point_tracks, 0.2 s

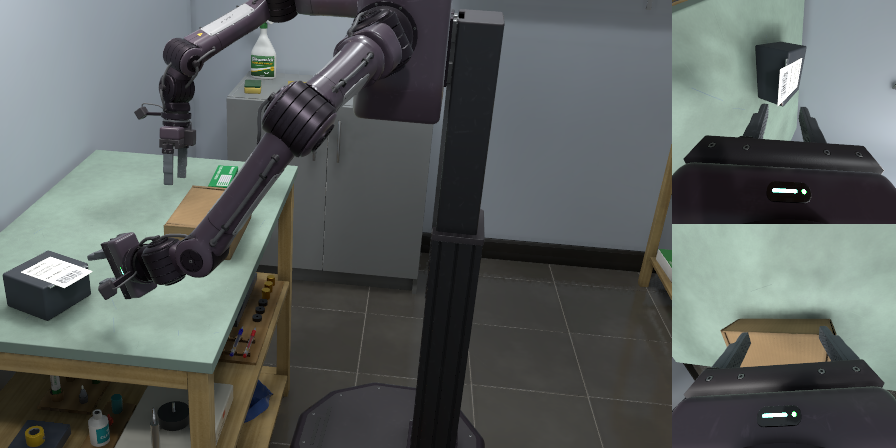R -383 -114 1836, -6 97 22, 9 -21 97, 100. L -441 85 1447, -74 11 67, -34 -91 -23, 44. Base. Camera 1652, 4 -90 -43
0: (175.2, 124.9, 1.810)
1: (166.8, 179.2, 1.777)
2: (181.4, 171.6, 1.894)
10: (136.1, 263.8, 1.367)
11: (93.1, 252.8, 1.439)
12: (107.0, 283.5, 1.454)
base: (0.000, 0.000, 0.000)

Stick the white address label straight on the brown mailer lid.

0: (175.2, 125.0, 1.810)
1: (166.9, 179.4, 1.777)
2: (181.4, 171.8, 1.894)
10: (125.8, 271.3, 1.382)
11: (83.7, 260.2, 1.455)
12: (97.7, 290.4, 1.470)
